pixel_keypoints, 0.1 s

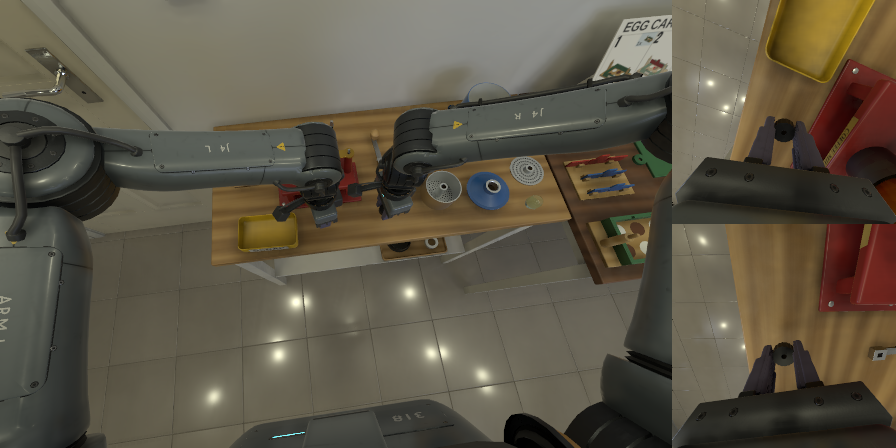R 125 -38 675, 0 32 95, -30 -91 30, 27. L -34 -17 667, 0 32 95, -30 -90 30, 27. Base. Camera 1491, 0 -31 -95

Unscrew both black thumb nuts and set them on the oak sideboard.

R555454547548488546544478533 L484467548485489534487499547 B500500500
